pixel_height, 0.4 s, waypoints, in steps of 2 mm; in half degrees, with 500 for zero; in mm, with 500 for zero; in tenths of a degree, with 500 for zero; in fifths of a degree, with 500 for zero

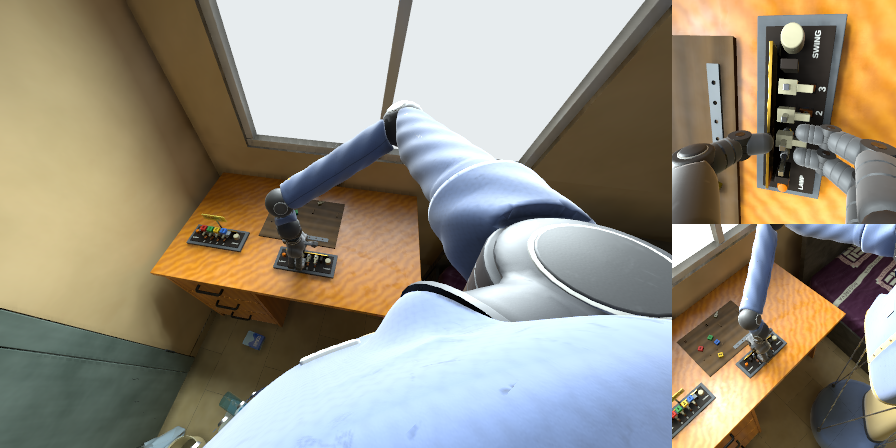R -149 862 477, 3 99 15, -18 15 -97, 24, tips 0 -24 159, 15 23 160, -15 22 160. Base. Head -30 53. Camera 1666, 0 80 60, 100 0 0

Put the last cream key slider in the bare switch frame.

R300250417501497500501t500500500i500499500m500500500 B500500500
